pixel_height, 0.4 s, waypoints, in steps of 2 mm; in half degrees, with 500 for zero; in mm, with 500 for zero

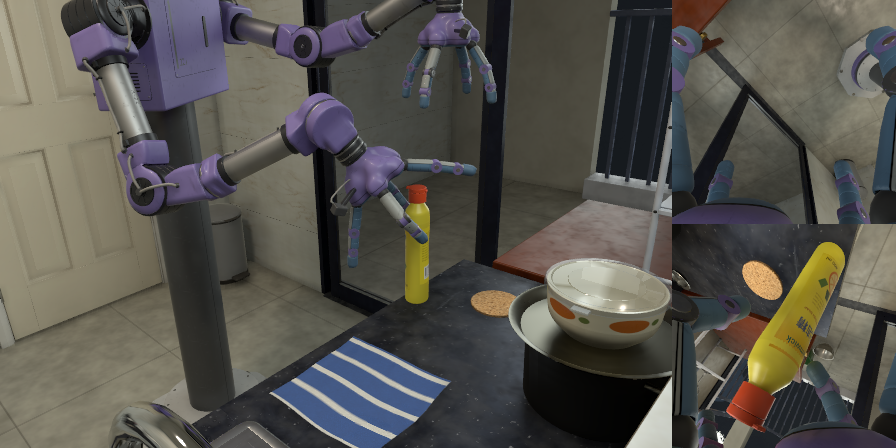R 135 403 1000, 62 79 1, -2 0 100, 91, tips 0 -59 179, 146 0 157, 0 52 179, -146 0 158. L 253 204 1319, 0 100 0, -60 0 -80, 195, tips 0 110 179, 110 0 179, 0 -110 179, -110 0 179. Camera 1320, -2 37 93, 100 5 0

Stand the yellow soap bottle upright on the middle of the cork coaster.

R414224457500500500489t500509499i498500501m500492499r501500501 L446093558
